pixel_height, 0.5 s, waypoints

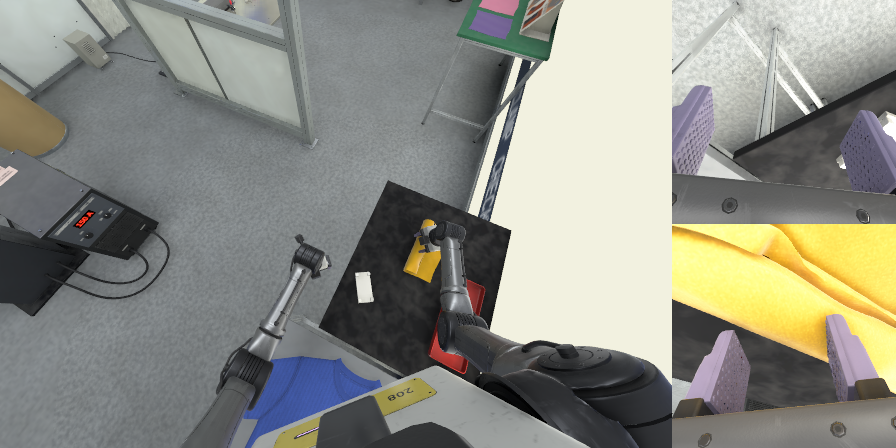R 358 898 266, -19 98 9, 19 13 -97, 58. L -79 838 149, 0 100 0, 95 0 31, 94. Base. Camera 955, 0 93 36, 100 0 0

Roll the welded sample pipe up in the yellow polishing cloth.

R433249047500500500500 L314267116 B500500500
